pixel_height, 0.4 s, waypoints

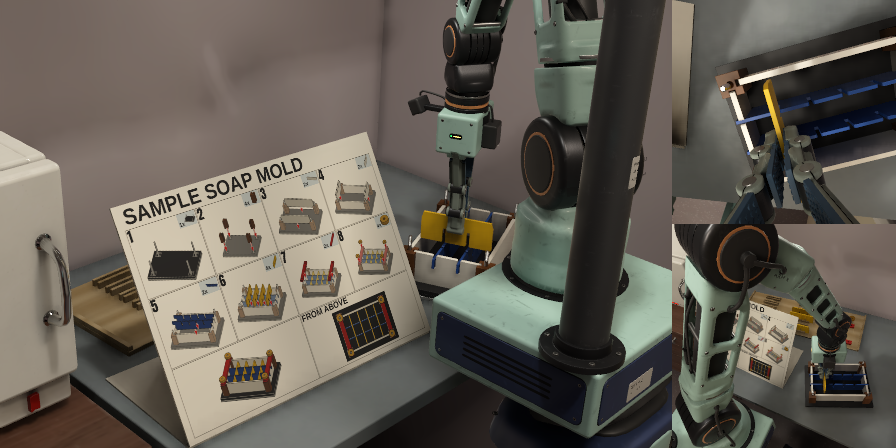R 206 682 1447, 1 100 0, 38 -1 93, 3. Base. Camera 796, 1 43 90, 100 -3 0

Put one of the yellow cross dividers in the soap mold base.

R456225104500499500497 B500500500
